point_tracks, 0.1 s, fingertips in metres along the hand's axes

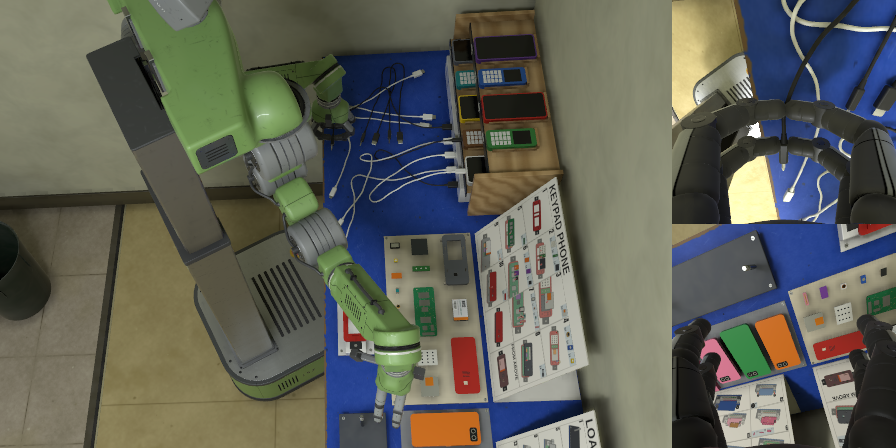R 121 322 1542, 7 46 88, 29 -86 43, 126, tips 18 -74 147, 18 74 147, -18 74 147, -18 -74 147. L -6 -238 2038, 7 46 89, 99 5 -11, 0, tips 18 7 130, 18 -6 130, -18 -10 130, -18 11 130. Base. Camera 2527, -6 -46 -88
0: (396.0, 366.2, 1.436)
1: (386.1, 419.3, 1.510)
2: (404.8, 350.2, 1.573)
3 thumb: (0.018, -0.074, 0.147)
4 index: (0.018, 0.074, 0.147)
5 middle: (-0.018, 0.074, 0.147)
6 ring: (-0.018, -0.074, 0.147)
10: (329.1, 106.1, 1.932)
11: (336.4, 133.2, 2.037)
12: (328.9, 132.9, 2.039)
13 thumb: (0.018, 0.007, 0.130)
14 index: (0.018, -0.006, 0.130)
15 middle: (-0.018, -0.010, 0.130)
16 ring: (-0.018, 0.011, 0.130)
base: (0.000, 0.000, 0.000)

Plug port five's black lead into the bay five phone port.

0: (396.0, 366.0, 1.436)
1: (386.2, 419.2, 1.511)
2: (404.9, 350.2, 1.573)
10: (329.6, 106.0, 1.932)
11: (336.5, 133.1, 2.038)
12: (329.0, 132.8, 2.040)
13 thumb: (0.018, 0.001, 0.126)
14 index: (0.018, 0.004, 0.124)
15 middle: (-0.018, 0.000, 0.124)
16 ring: (-0.018, 0.001, 0.125)
